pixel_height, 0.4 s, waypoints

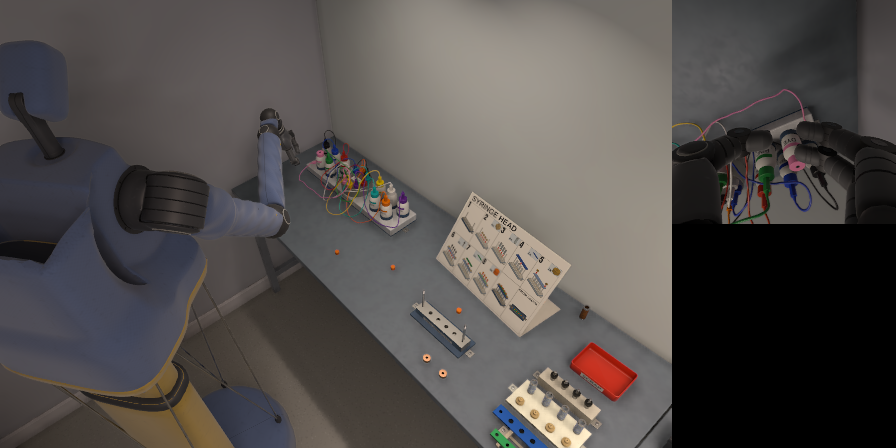R -311 1246 1712, 25 94 22, -20 -17 96, 26, tips 0 -25 159, 15 24 160, -15 24 160. Base. Camera 1402, -7 70 71, 99 10 0

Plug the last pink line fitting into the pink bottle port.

R295163117481447502499t500500500i500500500m500500500
